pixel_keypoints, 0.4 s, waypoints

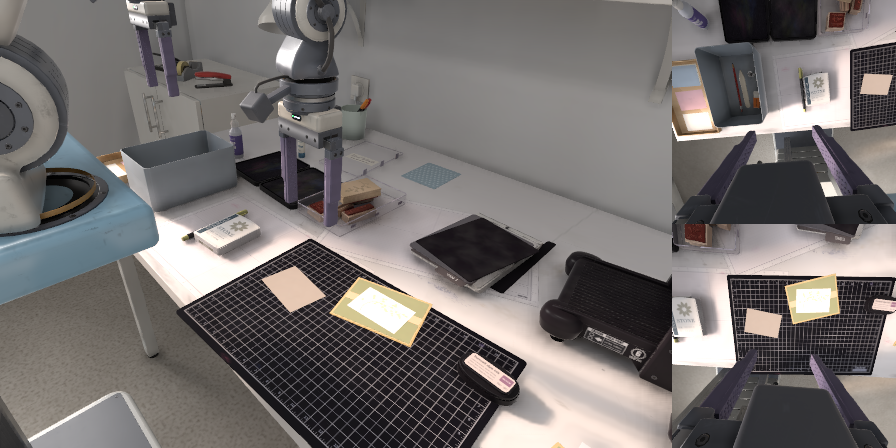R -36 -27 578, -3 85 52, 67 40 -62, 76. L -322 -258 766, -3 85 53, 69 40 -61, 80. Camera 484, 3 -85 -53

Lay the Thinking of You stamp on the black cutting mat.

R480327725463417696497446713 L313183500
